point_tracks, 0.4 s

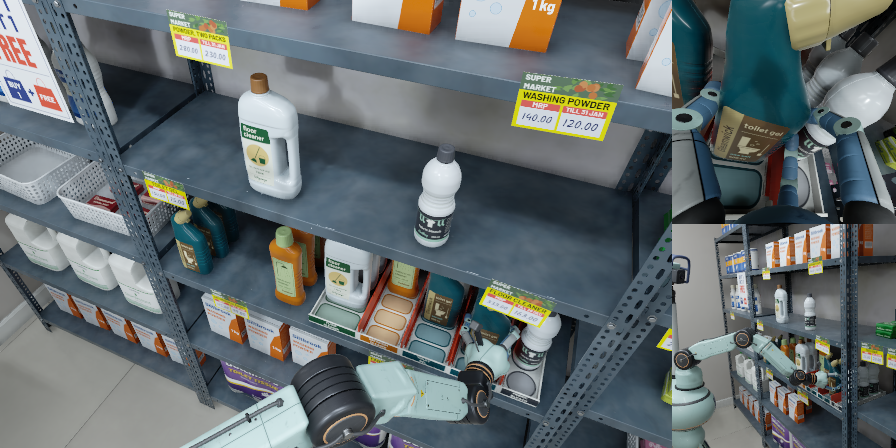R 380 254 1123, 53 -37 77, 84 38 -40, 74, tips 0 -77 146, 19 21 148, -18 23 148. Base. Camera 1071, 0 -72 -69
0: (483.6, 362.8, 1.031)
1: (479.4, 323.2, 1.142)
2: (518.7, 342.0, 1.105)
3: (0.000, -0.077, 0.146)
4: (0.019, 0.021, 0.148)
5: (-0.018, 0.023, 0.148)
base: (0.000, 0.000, 0.000)

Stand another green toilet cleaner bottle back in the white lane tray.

0: (483.5, 363.0, 1.031)
1: (474.7, 321.0, 1.145)
2: (523.5, 344.5, 1.100)
3: (0.000, -0.083, 0.146)
4: (0.035, 0.029, 0.149)
5: (-0.031, 0.029, 0.148)
